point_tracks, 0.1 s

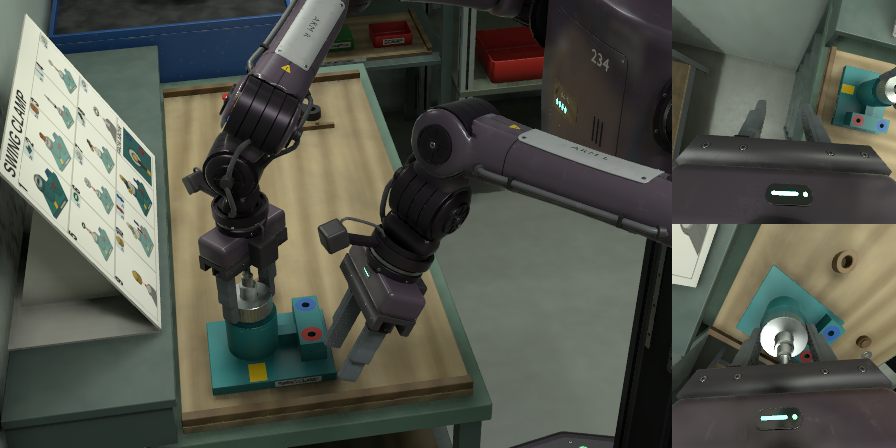R -112 97 1424, 3 81 58, 64 -46 61, 57. L 8 141 1211, -42 81 41, -29 -55 78, 46. Base. Camera 1010, -3 -81 -58
0: (240.8, 222.9, 1.354)
1: (227.2, 313.8, 1.401)
2: (268.4, 283.7, 1.448)
10: (390.8, 265.5, 1.162)
11: (333.5, 333.0, 1.237)
12: (351.2, 372.0, 1.185)
base: (0.000, 0.000, 0.000)

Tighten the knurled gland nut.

0: (240.7, 223.2, 1.354)
1: (222.4, 306.6, 1.414)
2: (275.0, 291.2, 1.435)
10: (390.9, 265.4, 1.162)
11: (333.6, 332.9, 1.237)
12: (351.3, 371.9, 1.185)
